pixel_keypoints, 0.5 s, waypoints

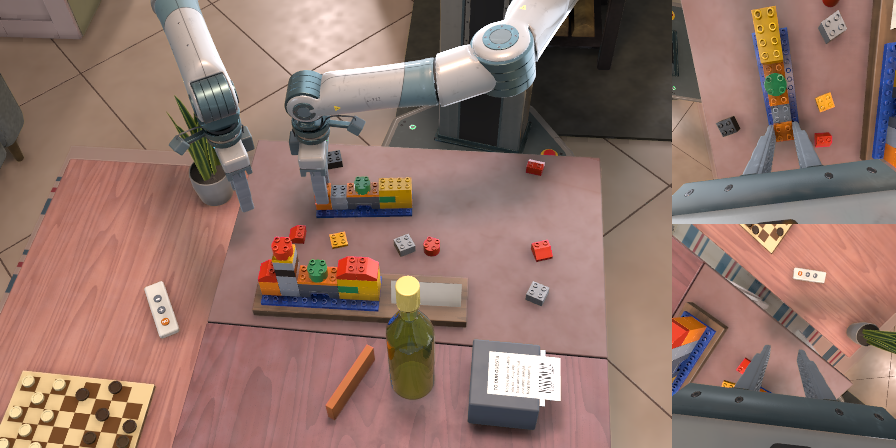R -183 -58 1625, 10 60 79, -37 -72 59, 50. L -27 -67 1654, 9 60 79, -5 80 -60, 31. Base. Camera 1323, -10 -60 -80

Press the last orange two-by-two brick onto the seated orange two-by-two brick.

R394392500 L480396508486468510487444506 B500500500
